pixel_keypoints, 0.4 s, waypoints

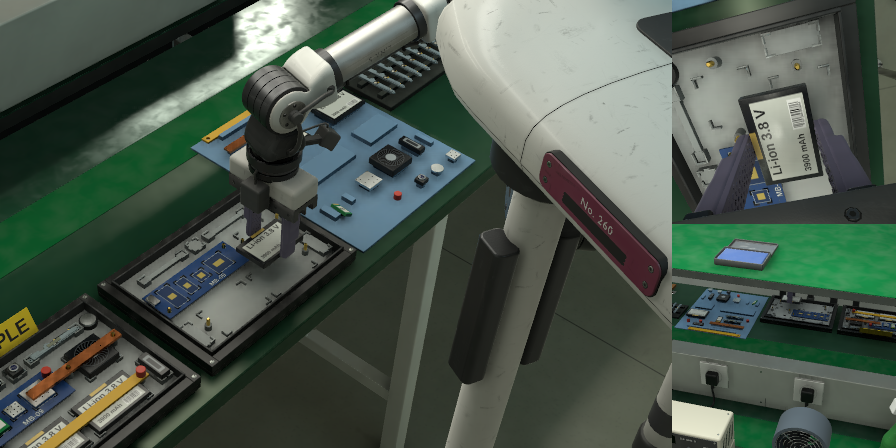R -87 17 1445, -7 73 67, 78 47 -42, 49. Base. Camera 1040, 7 -74 -67

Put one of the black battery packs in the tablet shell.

R403479459384565461420601462 B500500500
